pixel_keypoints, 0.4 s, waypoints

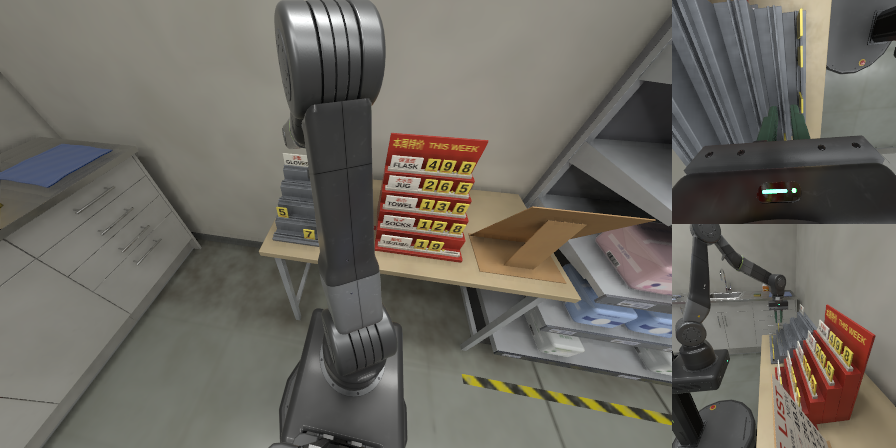R -41 -96 768, 0 69 72, -17 71 -68, 18. Base. Camera 702, 0 -69 -73

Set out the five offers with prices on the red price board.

R440416571448454563444463565 B500500500
